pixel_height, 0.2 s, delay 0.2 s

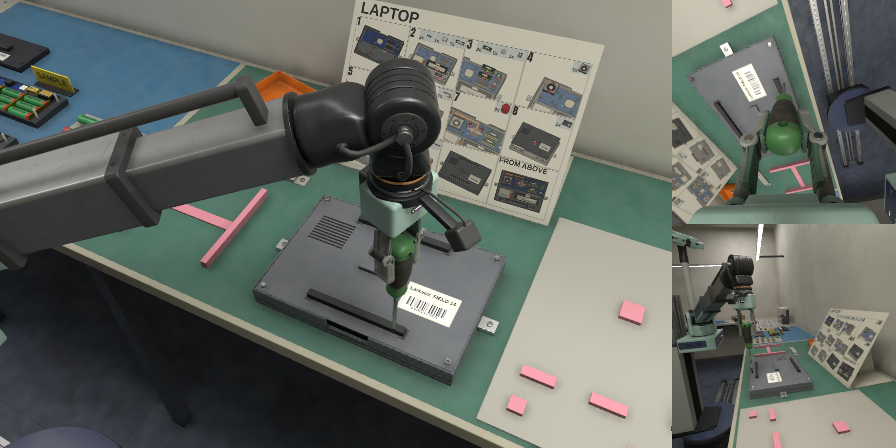R 40 602 485, 0 100 0, -73 0 -68, 31. Base. Camera 820, -4 74 67, 100 6 0

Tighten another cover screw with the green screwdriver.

R453284211500481499491 B500500500
